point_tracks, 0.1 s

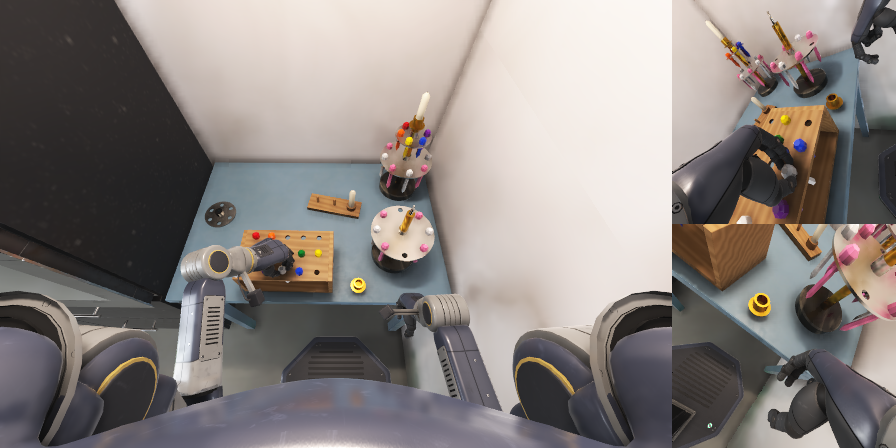R 190 276 677, -1 83 56, 0 -56 83, 41, tips 15 19 124, 24 75 126, 7 74 125, -10 40 66, -22 39 60. L -150 124 677, 1 51 86, -72 60 -35, 14, tips 15 -32 124, 23 -60 125, 6 -61 125, -10 -40 61, -21 -40 55. Base. Head 0 59. Camera 786, 0 -52 -86
0: (412.0, 294.1, 0.610)
1: (406.7, 333.4, 0.652)
2: (401.6, 313.6, 0.702)
3: (0.015, 0.019, 0.124)
4: (0.024, 0.075, 0.126)
5: (0.007, 0.074, 0.125)
6: (-0.010, 0.040, 0.066)
7: (-0.022, 0.039, 0.060)
10: (270.3, 249.8, 0.574)
11: (275.7, 272.1, 0.671)
12: (285.5, 263.8, 0.683)
13: (0.015, -0.032, 0.124)
14: (0.023, -0.060, 0.125)
15: (0.006, -0.061, 0.125)
16: (-0.010, -0.040, 0.061)
17: (-0.021, -0.040, 0.055)
base: (0.000, 0.000, 0.000)
head: (0.000, 1.028)

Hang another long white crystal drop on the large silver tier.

0: (411.9, 294.0, 0.610)
1: (406.7, 333.3, 0.652)
2: (401.6, 313.6, 0.702)
3: (0.015, 0.018, 0.124)
6: (-0.010, 0.040, 0.065)
7: (-0.021, 0.039, 0.059)
10: (269.9, 248.3, 0.569)
11: (277.4, 269.3, 0.668)
12: (283.3, 264.3, 0.675)
13: (0.016, -0.040, 0.122)
14: (0.023, -0.055, 0.124)
15: (0.006, -0.056, 0.123)
16: (-0.010, -0.040, 0.059)
17: (-0.021, -0.040, 0.053)
